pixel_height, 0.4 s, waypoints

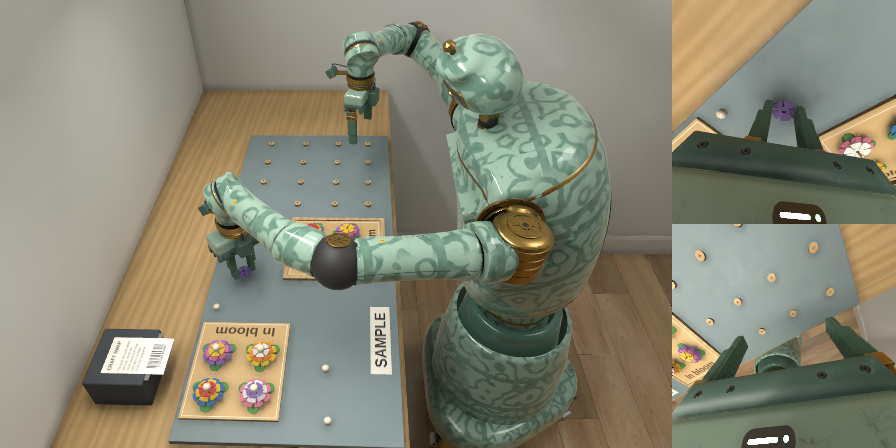R 45 783 1202, 1 100 1, 35 -1 94, 110. L -226 880 799, 0 100 0, 79 0 61, 31. Base. Camera 924, -2 68 73, 100 2 0

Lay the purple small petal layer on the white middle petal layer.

R360126141 L268248083500501500496 B500500500
